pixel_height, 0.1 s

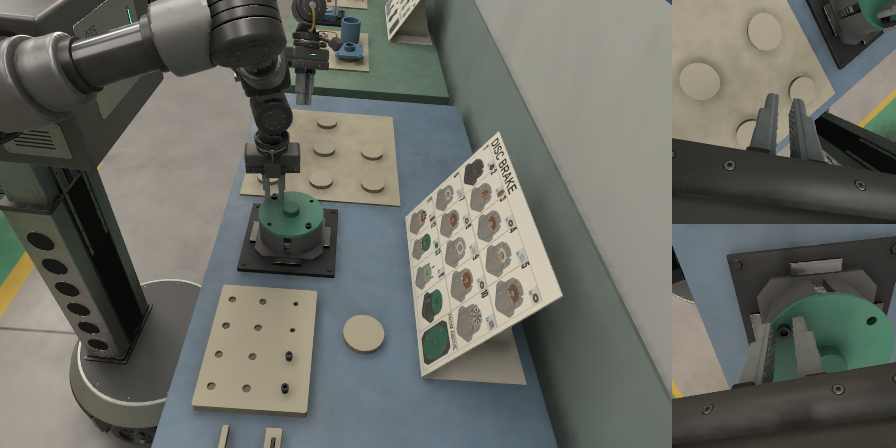R -93 674 777, 0 100 0, 100 0 9, 19. L -42 583 1026, -2 90 -44, -74 -31 -60, 12. Base. Camera 769, 4 70 71, 100 -6 0

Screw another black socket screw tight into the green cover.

R273193096500436500500 L303099187 B500500500
